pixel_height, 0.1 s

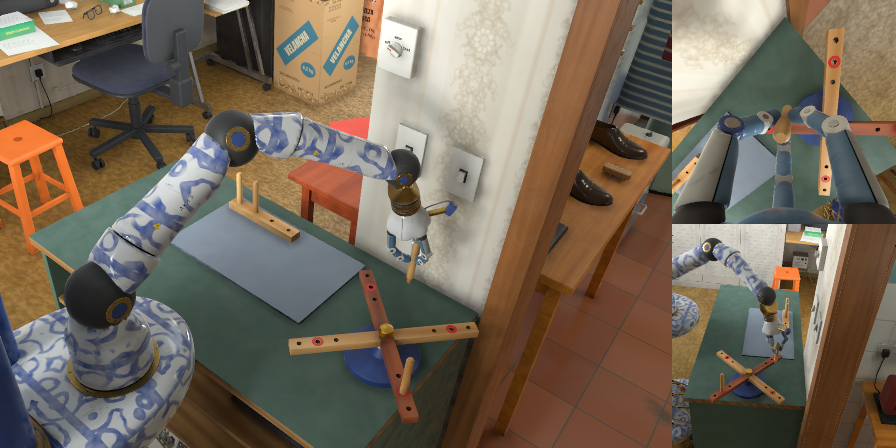R 237 902 1061, 25 96 13, -35 21 -91, 10, tips 0 -13 146, 12 7 146, -11 6 146. Base. Camera 1114, 5 61 79, 100 -8 0

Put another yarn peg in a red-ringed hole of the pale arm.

R432269208500509499490t500514492i481489487m518491488
